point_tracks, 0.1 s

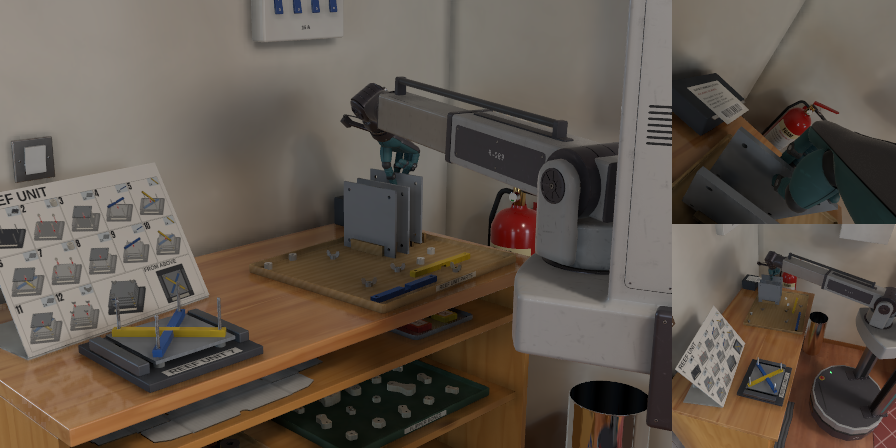R 144 -102 2207, 1 97 25, 69 -19 70, 0, tips 16 40 121, 24 55 121, 7 55 122, -8 28 70, -16 30 62. Base. Camera 627, -1 -97 -25
0: (395.4, 130.5, 2.178)
1: (392.5, 181.0, 2.200)
2: (397.9, 179.7, 2.214)
3: (0.016, 0.040, 0.121)
4: (0.024, 0.055, 0.121)
5: (0.007, 0.055, 0.122)
6: (-0.008, 0.028, 0.070)
7: (-0.016, 0.030, 0.062)
base: (0.000, 0.000, 0.000)

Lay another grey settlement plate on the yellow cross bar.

0: (395.5, 107.8, 2.164)
1: (392.5, 158.8, 2.187)
2: (397.9, 157.6, 2.201)
3: (0.022, 0.080, 0.093)
4: (0.019, 0.035, 0.112)
5: (0.004, 0.033, 0.109)
6: (-0.008, 0.028, 0.067)
7: (-0.016, 0.030, 0.064)
